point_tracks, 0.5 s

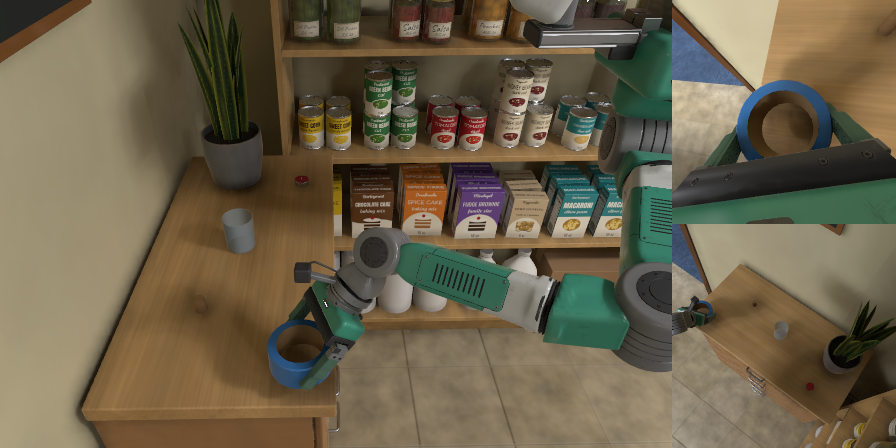R -61 208 798, -59 75 30, -34 -57 75, 103. Base. Camera 696, -1 -80 -60
0: (341.6, 300.1, 0.763)
1: (308.6, 383.5, 0.752)
2: (287.0, 325.2, 0.844)
base: (0.000, 0.000, 0.000)

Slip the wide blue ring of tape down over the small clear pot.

0: (314.0, 238.2, 0.802)
1: (274.4, 308.9, 0.805)
2: (269.5, 265.0, 0.890)
